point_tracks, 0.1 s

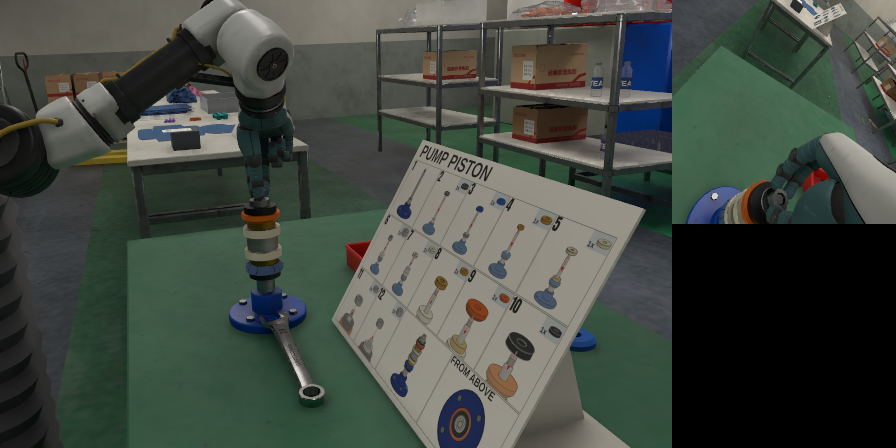R -113 -52 901, 3 96 28, -9 -28 96, 13, tips 15 33 124, 24 61 124, 6 61 124, -10 41 57, -22 42 51. Base. Camera 1209, -4 -96 -29
0: (251.6, 104.0, 0.867)
1: (257.1, 190.0, 0.885)
2: (257.9, 184.9, 0.917)
3: (0.015, 0.033, 0.124)
4: (0.024, 0.061, 0.124)
5: (0.006, 0.061, 0.124)
6: (-0.010, 0.041, 0.057)
7: (-0.022, 0.042, 0.051)
base: (0.000, 0.000, 0.000)

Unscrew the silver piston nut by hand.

0: (251.4, 103.4, 0.868)
1: (257.1, 188.2, 0.892)
2: (257.7, 185.1, 0.912)
3: (0.015, 0.049, 0.118)
4: (0.022, 0.056, 0.123)
5: (0.006, 0.055, 0.122)
6: (-0.011, 0.043, 0.056)
7: (-0.021, 0.041, 0.052)
